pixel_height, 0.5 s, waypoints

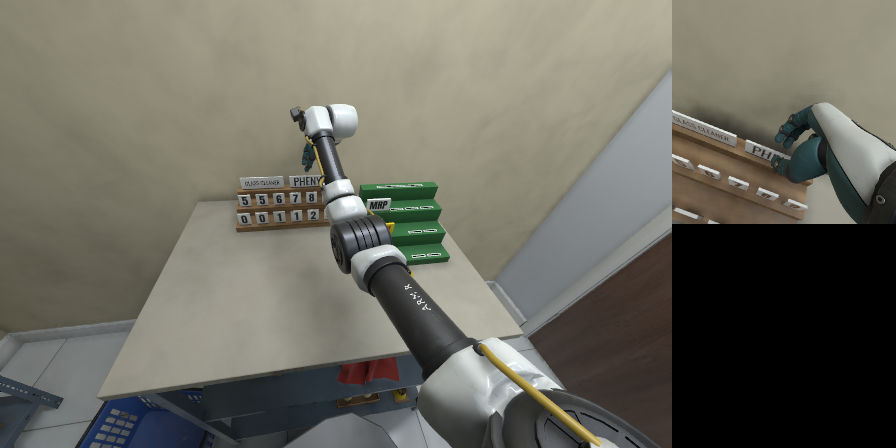R -77 340 686, -35 94 3, -13 -8 99, 18, tips 15 30 124, 23 63 125, 6 64 125, -10 40 66, -21 39 60. Base. Head -28 35. Camera 513, 3 65 76, 100 -5 0

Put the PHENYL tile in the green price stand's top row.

R308163172500500500501t500500500i500500500m500500500r500500500l501500500 B500500500
